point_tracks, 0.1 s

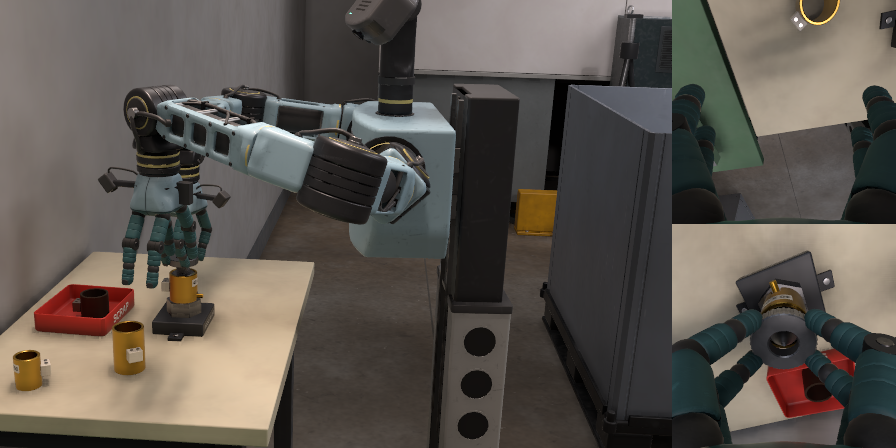R -266 55 1453, -3 96 28, -40 25 -88, 29, tips 18 -23 131, 19 22 130, -19 25 130, -19 -25 130. L -252 55 1203, -3 96 28, 26 -27 93, 112, tips 19 66 131, 19 -66 131, -19 -67 131, -19 66 131. Base. Camera 1450, 3 -96 -28
0: (181.1, 187.8, 1.420)
1: (190.4, 250.7, 1.475)
2: (174.6, 258.6, 1.432)
3: (0.018, -0.023, 0.131)
4: (0.019, 0.022, 0.130)
5: (-0.019, 0.025, 0.130)
6: (-0.019, -0.025, 0.130)
10: (158.0, 180.5, 1.169)
11: (180.4, 247.8, 1.264)
12: (138.8, 276.2, 1.142)
13: (0.019, 0.066, 0.131)
14: (0.019, -0.066, 0.131)
15: (-0.019, -0.067, 0.131)
16: (-0.019, 0.066, 0.131)
base: (0.000, 0.000, 0.000)

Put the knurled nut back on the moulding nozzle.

0: (181.0, 191.9, 1.422)
1: (187.9, 255.7, 1.471)
2: (177.0, 261.3, 1.440)
3: (0.017, 0.004, 0.120)
4: (0.023, -0.020, 0.103)
5: (-0.015, -0.019, 0.104)
6: (-0.015, 0.018, 0.104)
10: (158.1, 180.5, 1.169)
11: (180.4, 247.8, 1.264)
12: (138.9, 276.2, 1.142)
13: (0.018, 0.066, 0.131)
14: (0.019, -0.067, 0.131)
